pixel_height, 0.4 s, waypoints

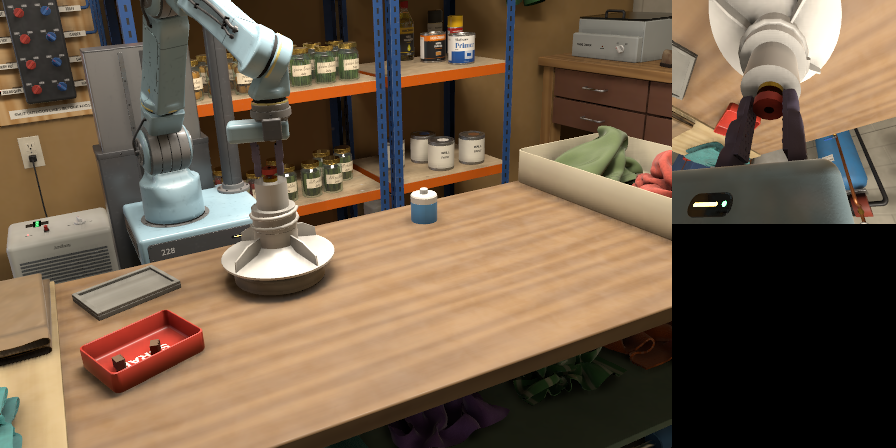R -125 311 1083, 0 100 0, 100 0 9, 26. Base. Camera 521, -2 37 93, 100 6 0

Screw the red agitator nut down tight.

R273168211500602500489 B500500500
